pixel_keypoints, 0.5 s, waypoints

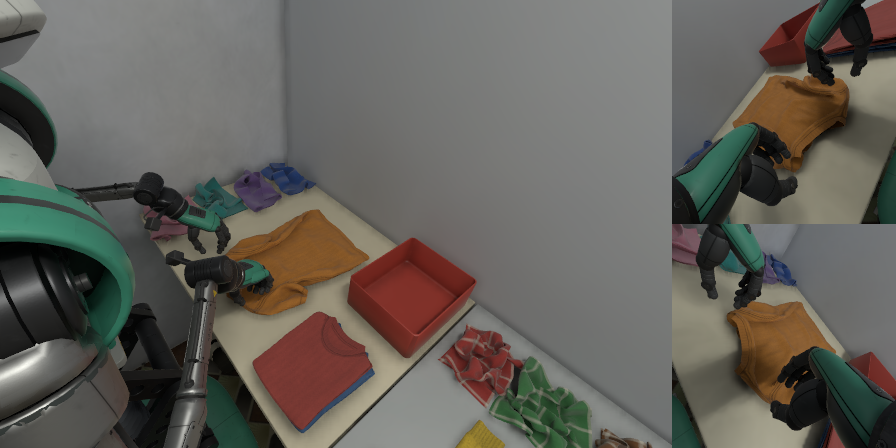R -214 169 773, -7 77 64, 35 -58 73, 27, tips 15 26 124, 21 68 125, 4 68 125, -12 68 122, -28 70 109. L -341 68 877, -8 77 64, -97 9 -22, 27, tips 15 -26 124, 21 -68 125, 4 -68 125, -12 -68 121, -28 -70 110. Base. Camera 707, 8 -77 -63

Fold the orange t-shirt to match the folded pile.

R420534523420596524428579517t500504500i500498500m500499500r500499500l501499500 L371481497366535493388532498t500503500i500496500m500498500r500498500l500496500 B500500500
